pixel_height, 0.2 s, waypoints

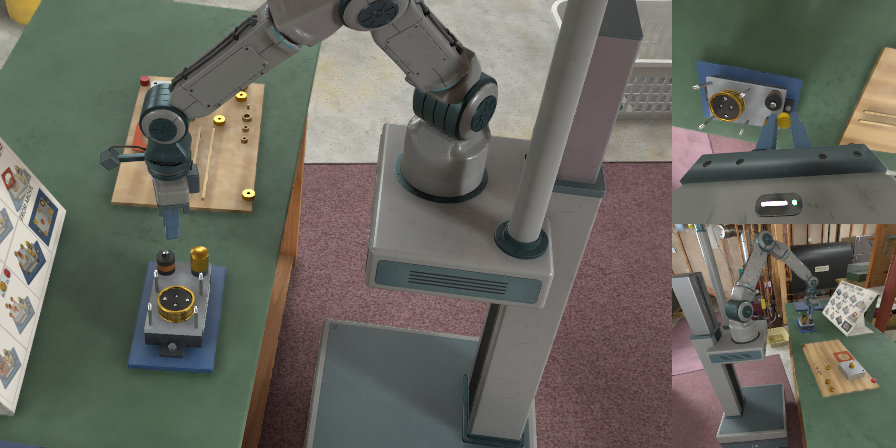R -173 1155 1213, 0 100 0, -24 0 97, 19. Base. Camera 1286, 5 68 73, 100 -8 0

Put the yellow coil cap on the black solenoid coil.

R165235124500500500497 B500500500
